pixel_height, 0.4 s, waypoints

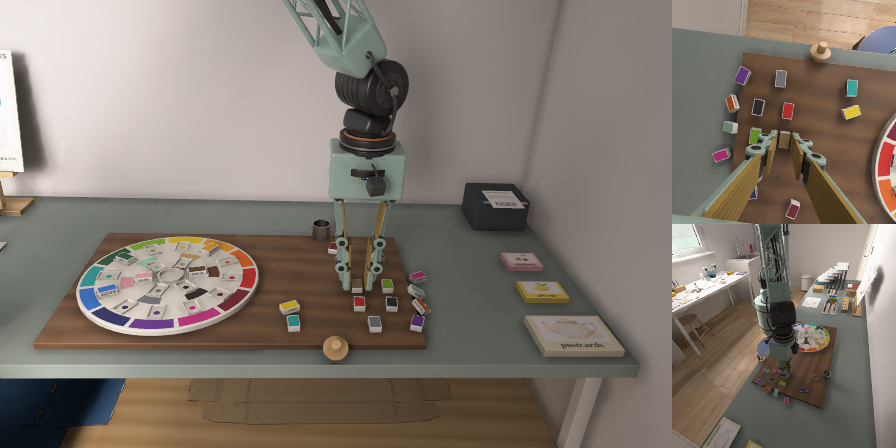R 63 525 849, 0 100 0, -100 0 -3, 26. Base. Camera 566, 2 45 89, 100 -5 0

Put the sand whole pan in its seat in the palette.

R357274041500500500486 B500500500
